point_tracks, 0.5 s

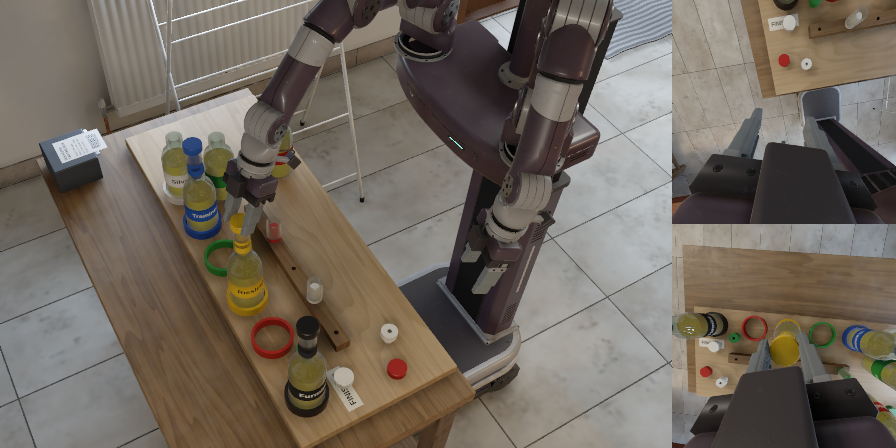R -187 -5 1536, -28 78 55, -71 -56 43, 40. L 252 86 1426, -24 64 73, -17 -77 62, 60. Base. Camera 1478, 4 -64 -77
0: (252.3, 169.7, 1.470)
1: (248.7, 229.3, 1.523)
2: (228.2, 212.0, 1.549)
10: (501.0, 228.5, 1.338)
11: (468.7, 253.3, 1.450)
12: (481.2, 289.1, 1.401)
base: (0.000, 0.000, 0.000)

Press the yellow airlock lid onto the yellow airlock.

0: (251.8, 166.2, 1.463)
1: (246.8, 224.5, 1.520)
2: (229.6, 210.0, 1.541)
10: (501.0, 228.0, 1.338)
11: (468.8, 253.0, 1.450)
12: (481.3, 288.8, 1.401)
